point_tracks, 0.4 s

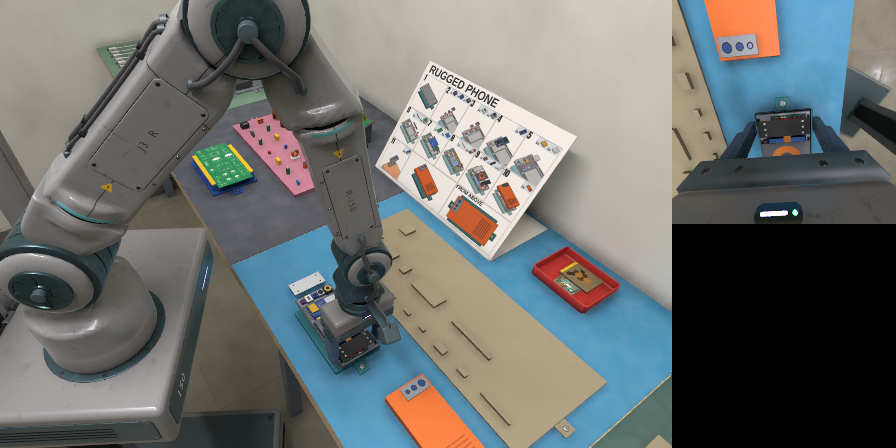R 34 207 776, -1 74 68, -85 36 -40, 80. Base. Camera 1523, 0 -74 -68
0: (357.3, 299.6, 0.695)
1: (378.0, 329.8, 0.796)
2: (329.8, 356.7, 0.756)
base: (0.000, 0.000, 0.000)

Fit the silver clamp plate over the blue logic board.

0: (356.8, 293.6, 0.688)
1: (378.1, 324.6, 0.789)
2: (329.4, 351.8, 0.749)
